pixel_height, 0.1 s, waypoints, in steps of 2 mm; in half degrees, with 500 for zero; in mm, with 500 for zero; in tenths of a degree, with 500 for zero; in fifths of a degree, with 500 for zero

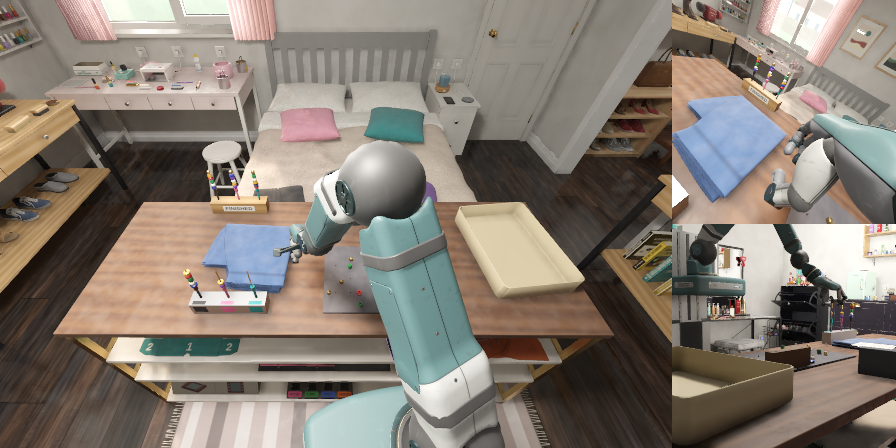R -130 690 558, -26 96 3, -17 -8 98, 14, tips 17 26 106, 17 67 108, 6 43 74. Base. Head -8 47. Camera 1680, 0 72 70, 100 0 0

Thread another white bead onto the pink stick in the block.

R309251484499505495501t500499500i500501500m500500499 B500500500 E501501
